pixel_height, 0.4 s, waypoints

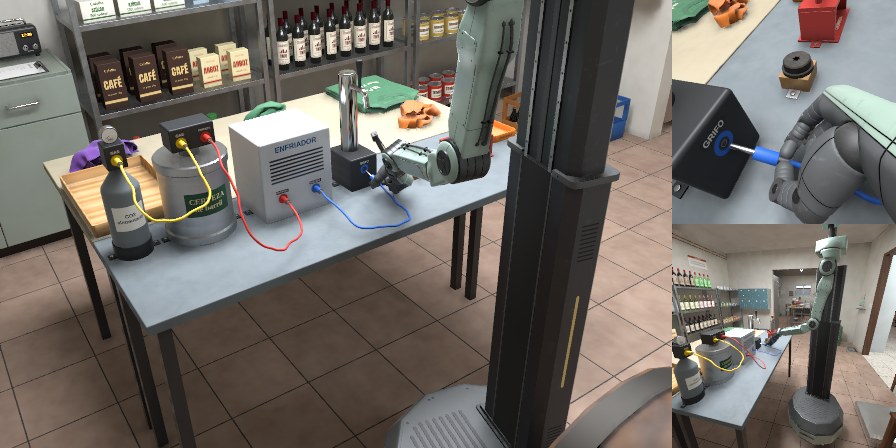R 93 915 1804, -56 72 40, 75 24 62, 0, tips 22 43 128, 25 66 131, 8 54 75, -13 52 67. Base. Camera 947, -2 50 87, 100 4 0

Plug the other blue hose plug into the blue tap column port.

R376185027t501506497i501494496m500500500r500500500 B500500500
